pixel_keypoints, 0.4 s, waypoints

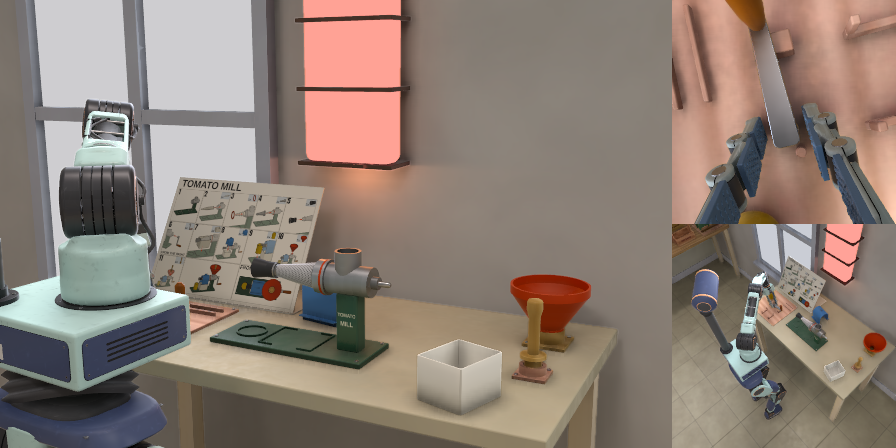R -426 181 1879, 33 94 2, -46 18 -87, 37. Base. Camera 573, -1 -98 -20

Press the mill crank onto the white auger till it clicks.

R294543500315616492309619509
